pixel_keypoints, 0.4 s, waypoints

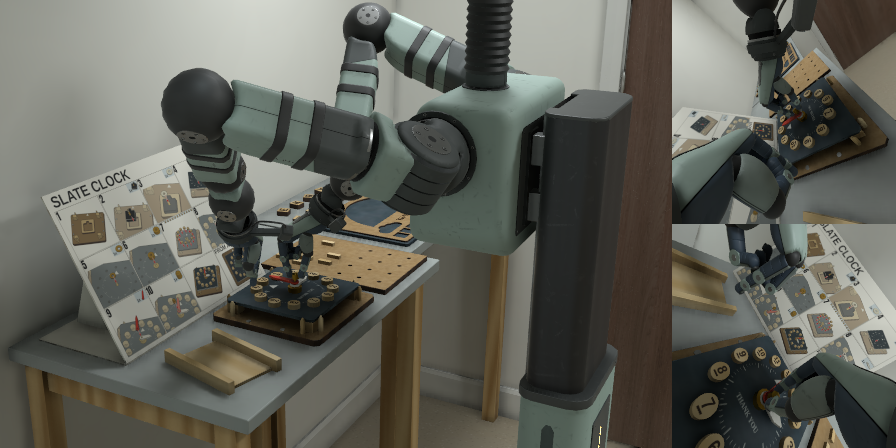R -72 85 1723, 0 94 35, -97 -8 22, 1, tips 13 30 106, 13 51 107, 6 36 58, -8 35 51. L -141 95 1599, -1 94 34, -6 34 -94, 0, tips 18 -37 67, 14 -40 105, 5 -36 62, -8 -34 55. Base. Camera 741, 0 -94 -34

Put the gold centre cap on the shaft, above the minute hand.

R458474501464568500455566499t500508498i501491497m500500500r500500500 L414482500t500500500i500500500m500500500r500500500 B500500500
